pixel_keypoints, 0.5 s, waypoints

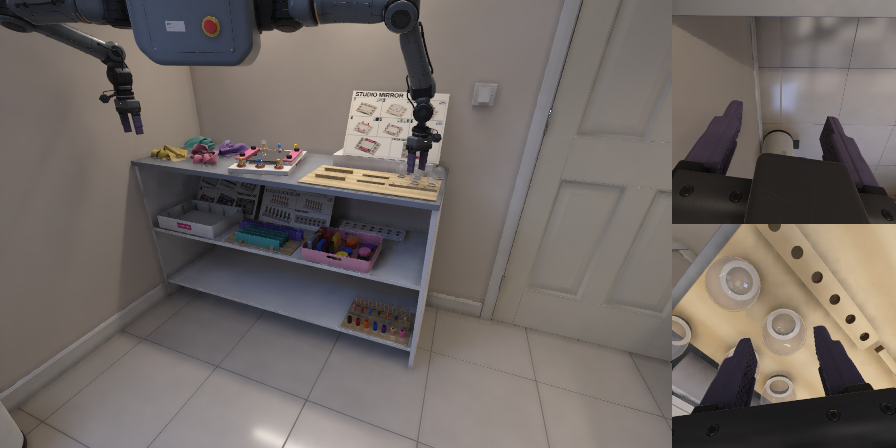R 313 -217 1255, -2 90 43, -80 25 -54, 55. L -853 -395 1358, -1 90 44, 86 24 -46, 76. Base. Camera 1239, 1 -90 -44

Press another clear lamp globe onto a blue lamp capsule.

R582383512584425512571431512 L290314500 B500500500
